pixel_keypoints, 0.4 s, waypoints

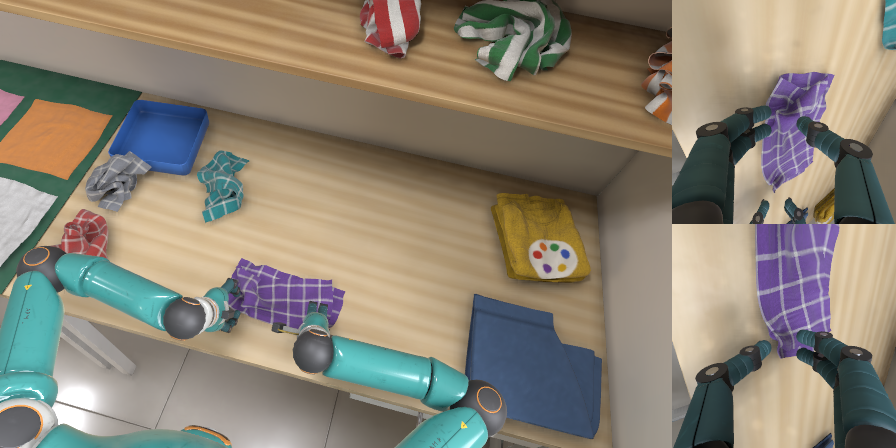R -50 224 1042, -5 2 100, 20 -98 3, 28, tips 0 -23 146, 12 22 147, -12 22 147. L -232 179 1060, 15 5 99, 22 -97 2, 28, tips 0 23 146, 12 -22 147, -12 -22 147. Base. Camera 1842, 6 -53 -84

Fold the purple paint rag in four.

R505632469491653462496616474t500497500i500504500m500504500 L380584470407582474396616463t500503500i500496500m500497500 B500500500
